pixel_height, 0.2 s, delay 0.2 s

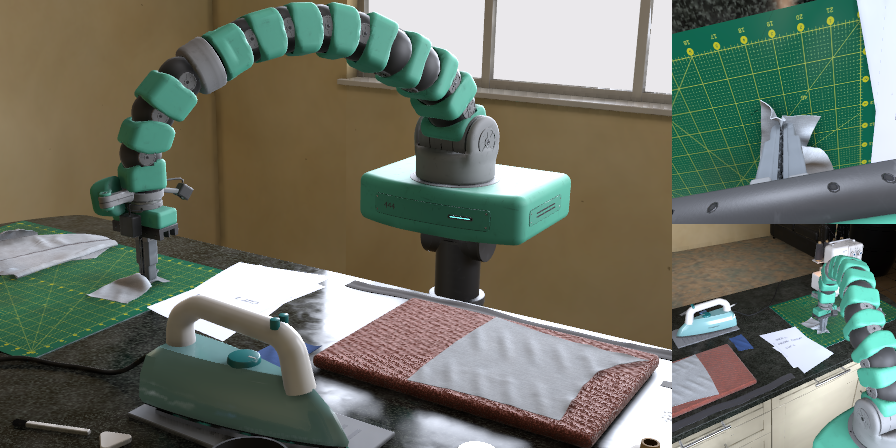R -330 540 1531, 0 100 0, 84 0 -54, 2. Camera 556, 0 28 96, 100 0 0

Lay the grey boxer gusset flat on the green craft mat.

R151271013500500499546
